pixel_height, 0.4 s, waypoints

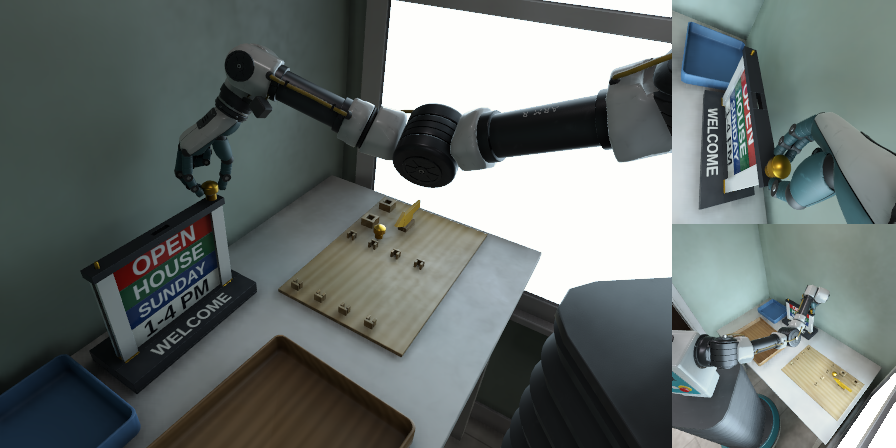R -213 440 724, 1 100 0, -93 1 -36, 25, tips 14 27 125, 24 66 125, 6 67 125, -10 40 66, -21 39 59. Base. Camera 698, 2 58 81, 100 -3 0

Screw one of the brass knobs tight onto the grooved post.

R209185258500580501482t505532488i498483494m500487495r500500495l500500497 B500500500
